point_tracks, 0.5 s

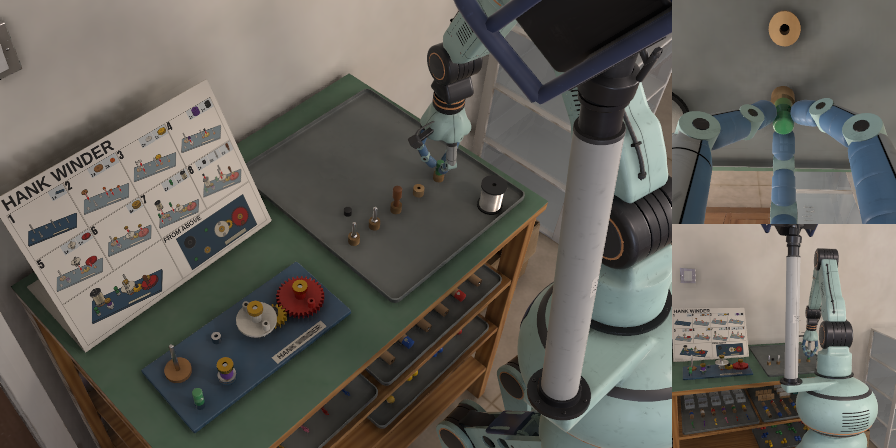R 208 -123 1568, 0 65 76, -26 -73 63, 14, tips 0 -15 147, 13 7 147, -13 7 146. Base. Camera 1162, 0 -65 -76
0: (445.7, 115.8, 1.478)
1: (442.4, 167.2, 1.558)
2: (436.5, 155.6, 1.579)
3: (0.000, -0.015, 0.147)
4: (0.013, 0.007, 0.147)
5: (-0.013, 0.007, 0.146)
base: (0.000, 0.000, 0.000)

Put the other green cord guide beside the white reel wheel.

0: (445.7, 115.7, 1.478)
1: (441.1, 164.8, 1.562)
2: (437.7, 158.0, 1.575)
3: (0.000, -0.006, 0.142)
4: (0.000, 0.000, 0.140)
5: (-0.002, 0.001, 0.140)
